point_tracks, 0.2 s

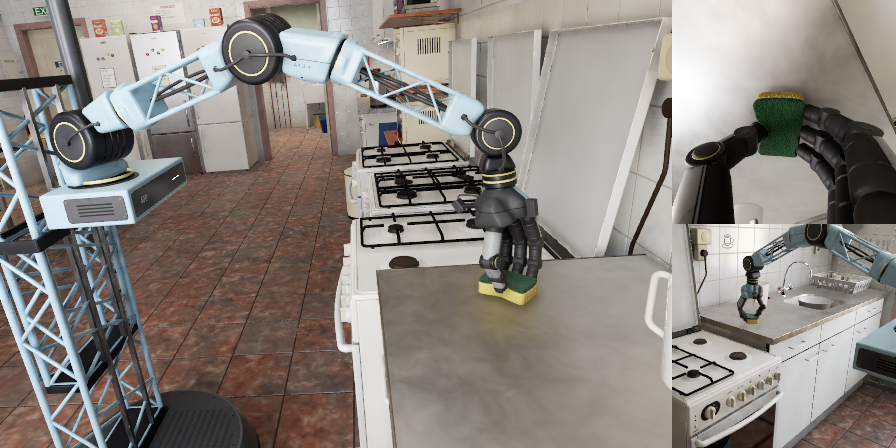R 338 97 905, 18 95 24, 71 -30 64, 43, tips 0 -36 177, 30 31 178, 0 31 178, -30 30 178. Camera 467, -8 -94 -34
0: (502.0, 213.7, 0.876)
1: (500.1, 278.6, 0.885)
2: (515.4, 266.7, 0.925)
3: (0.000, -0.036, 0.177)
4: (0.030, 0.031, 0.178)
5: (0.000, 0.031, 0.178)
6: (-0.030, 0.030, 0.178)

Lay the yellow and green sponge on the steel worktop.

0: (502.0, 213.8, 0.876)
1: (496.8, 281.2, 0.877)
2: (518.3, 264.5, 0.933)
3: (0.000, -0.051, 0.177)
4: (0.030, 0.049, 0.178)
5: (0.000, 0.049, 0.178)
6: (-0.030, 0.049, 0.178)
